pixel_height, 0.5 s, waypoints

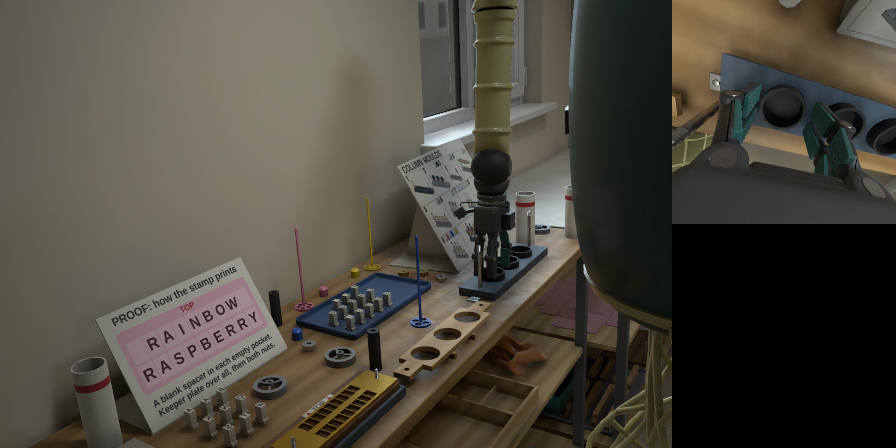R 316 509 1342, -1 100 1, 60 -1 80, 67. Camera 558, -2 27 96, 100 8 0

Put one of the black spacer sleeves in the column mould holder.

R486227144
